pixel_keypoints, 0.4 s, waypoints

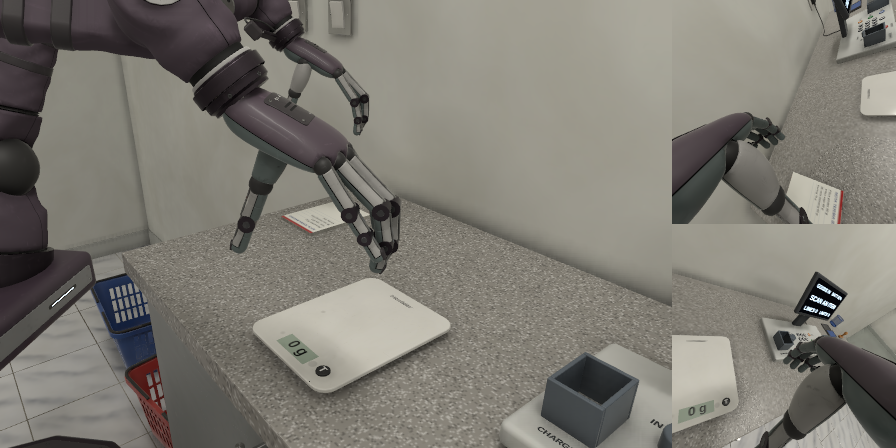R -27 21 506, 1 92 40, 99 5 -13, 114, tips 15 -24 137, 21 109 141, 4 109 141, -13 110 136, -28 111 118. L -29 -174 950, 1 92 40, -99 -5 13, 114, tips 15 24 137, 21 -109 141, 4 -109 141, -13 -110 136, -28 -111 118. Camera 1292, -1 -92 -40

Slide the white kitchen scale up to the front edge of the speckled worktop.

R530420617472604550592569646
